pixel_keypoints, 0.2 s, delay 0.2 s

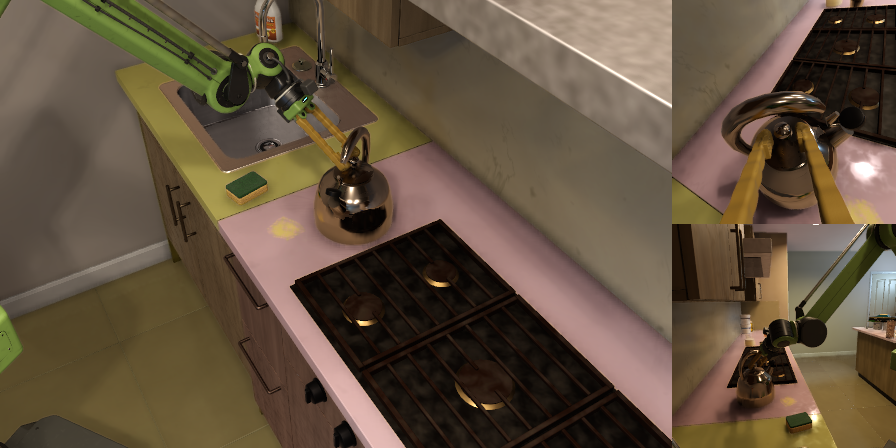R 23 -140 1494, 68 71 18, -47 61 -64, 31. Camera 1069, -1 -74 -67

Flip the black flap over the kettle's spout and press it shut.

R461319493499383493488397503
